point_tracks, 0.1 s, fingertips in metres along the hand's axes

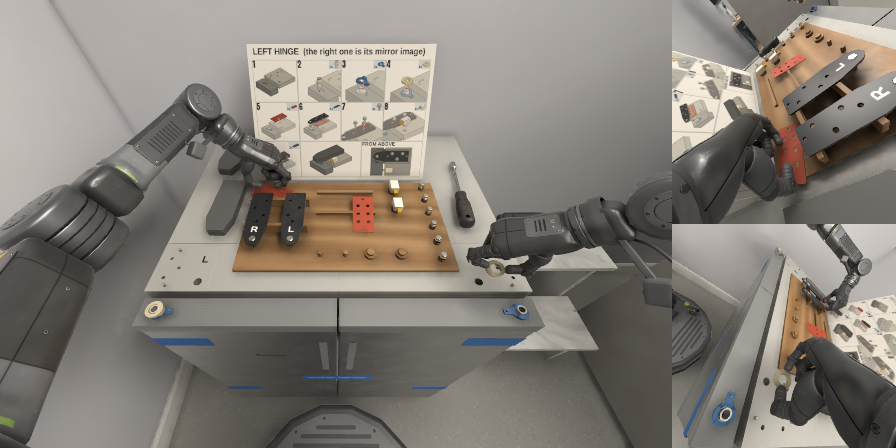R 276 78 474, 3 56 83, -97 -20 17, 14, tips 17 26 107, 17 66 108, 6 45 63, -10 43 55, -22 41 51. L -163 -88 663, 0 65 76, -100 3 -2, 16, tips 17 -25 107, 17 -69 108, 6 -44 74, -10 -40 66, -22 -39 60. Base. Head 0 43. Camera 463, 0 -65 -76
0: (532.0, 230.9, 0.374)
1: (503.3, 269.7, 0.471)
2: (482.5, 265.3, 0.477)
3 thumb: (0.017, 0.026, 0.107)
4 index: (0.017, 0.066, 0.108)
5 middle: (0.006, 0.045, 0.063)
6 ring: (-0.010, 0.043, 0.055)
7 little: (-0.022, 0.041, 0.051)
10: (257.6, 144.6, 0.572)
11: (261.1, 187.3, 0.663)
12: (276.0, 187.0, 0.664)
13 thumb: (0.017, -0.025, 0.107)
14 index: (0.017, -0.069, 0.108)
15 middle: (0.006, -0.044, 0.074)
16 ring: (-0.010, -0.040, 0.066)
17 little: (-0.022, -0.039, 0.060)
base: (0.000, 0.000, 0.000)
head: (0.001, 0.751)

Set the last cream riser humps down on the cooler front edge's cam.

0: (555.0, 246.7, 0.361)
1: (517.5, 282.4, 0.459)
2: (504.8, 278.0, 0.464)
3 thumb: (0.017, 0.032, 0.104)
4 index: (0.018, 0.060, 0.105)
6 ring: (-0.010, 0.044, 0.055)
10: (257.5, 144.6, 0.572)
11: (261.0, 187.3, 0.663)
12: (275.9, 186.9, 0.664)
14 index: (0.017, -0.068, 0.108)
16 ring: (-0.010, -0.040, 0.067)
17 little: (-0.021, -0.039, 0.060)
